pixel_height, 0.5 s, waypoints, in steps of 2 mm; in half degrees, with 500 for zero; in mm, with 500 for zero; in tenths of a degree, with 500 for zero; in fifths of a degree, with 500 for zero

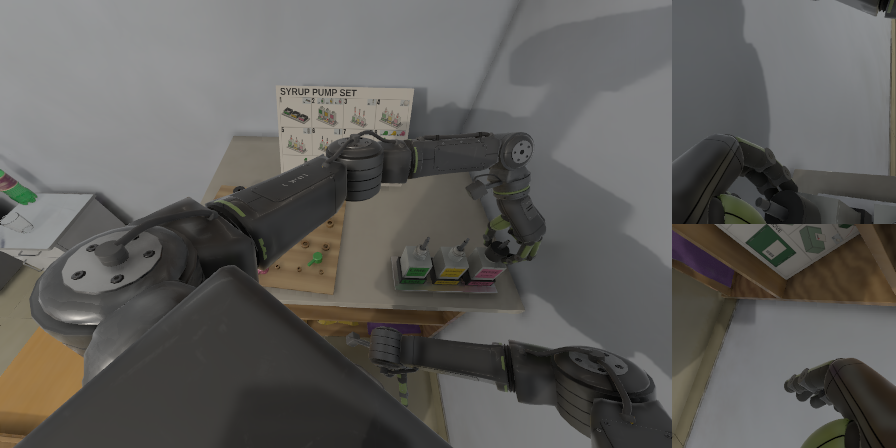R 193 731 52, 23 75 -62, 59 40 70, 96, tips 15 -12 123, 21 106 124, 4 106 125, -13 107 122, -28 104 102. L 366 481 286, 0 100 -2, -59 1 80, 32, tips 15 -23 124, 24 -71 125, 6 -70 125, -10 -41 57, -21 -41 52. Base. Head 37 53. Camera 1417, 0 80 60, 100 0 0

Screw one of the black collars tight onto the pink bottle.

R413381343t500500500i500500500r500500500 L498249468500514500485t499490498i500505499m500507498r500498498l500499499 B500500500
